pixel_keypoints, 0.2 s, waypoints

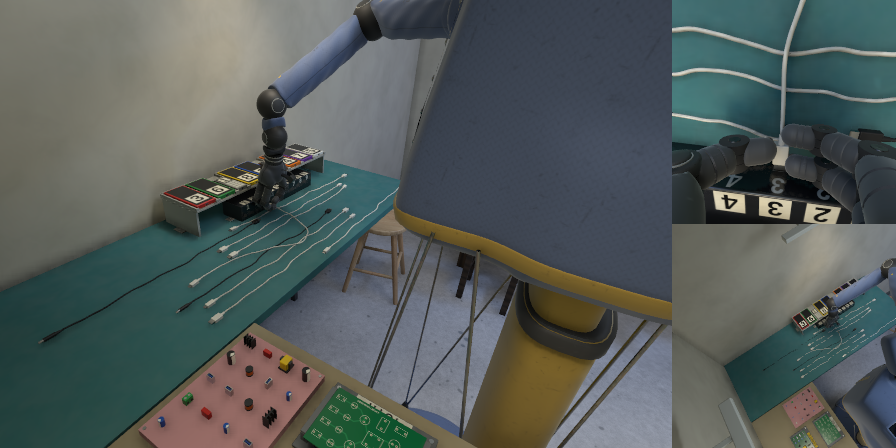R -228 -66 1308, -15 78 61, -52 46 -72, 5, tips 0 -18 160, 15 7 162, -15 12 162. Base. Camera 629, 5 -87 -49

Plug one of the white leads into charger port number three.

R436428501436469498434472504t500511494i500491494m500489494 B500500500
